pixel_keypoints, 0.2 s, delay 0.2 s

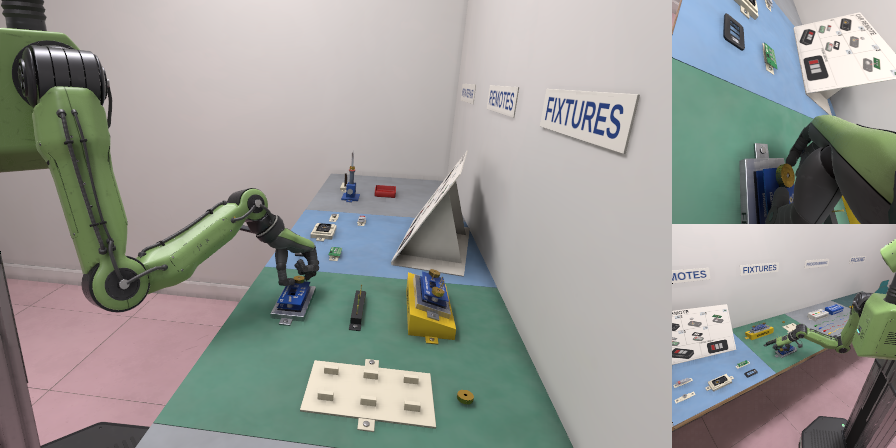R -79 137 1004, 18 98 5, 75 -17 64, 17, tips 17 25 106, 17 69 108, 6 44 74, -10 40 66. Base. Camera 475, 4 -95 -31

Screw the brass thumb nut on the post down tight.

R454511501459591504470585499t499501500i501492500m500500500r500500499 B500500500
